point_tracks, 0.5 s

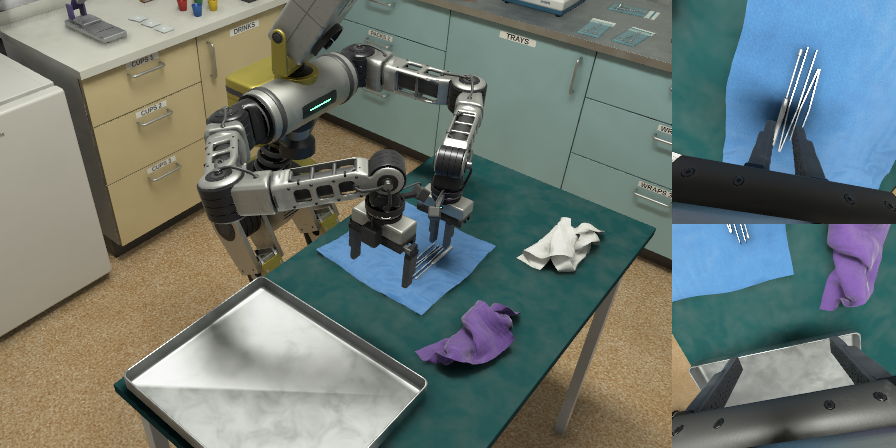R 83 78 1235, -1 79 62, 76 41 -51, 110. L 234 35 1493, -1 78 62, -79 -39 48, 23. Base. Camera 1003, 1 -79 -62
0: (383.2, 213.5, 1.161)
1: (352.7, 249.8, 1.268)
2: (408.1, 280.5, 1.202)
10: (445.0, 195.3, 1.418)
11: (430.9, 234.7, 1.503)
12: (447.3, 242.3, 1.483)
base: (0.000, 0.000, 0.000)

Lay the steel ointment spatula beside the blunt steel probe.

0: (383.4, 213.3, 1.161)
1: (352.8, 249.6, 1.268)
2: (408.2, 280.4, 1.202)
10: (446.6, 184.0, 1.447)
11: (430.7, 224.9, 1.527)
12: (450.3, 229.3, 1.515)
